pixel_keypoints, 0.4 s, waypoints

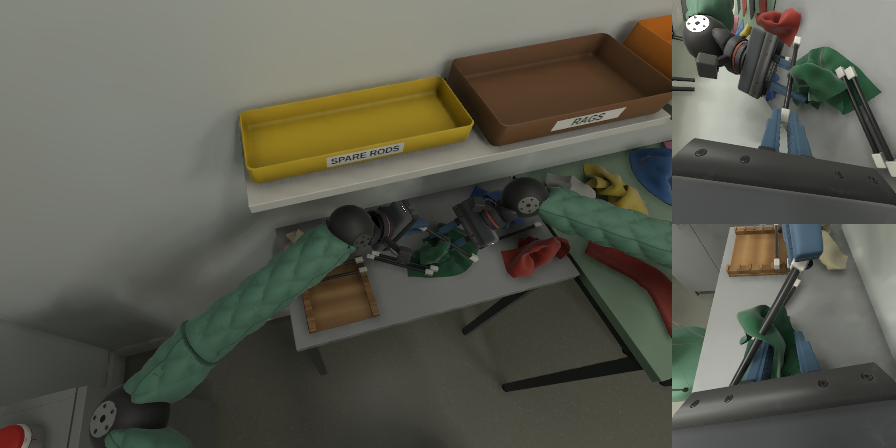R 254 47 778, -71 50 50, -35 -86 36, 30. L 190 5 717, 79 -2 61, -47 64 62, 11. Base. Camera 748, -3 -52 -85

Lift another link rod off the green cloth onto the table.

R671441495632498507621470513 L545503501579506498585496504 B500500500
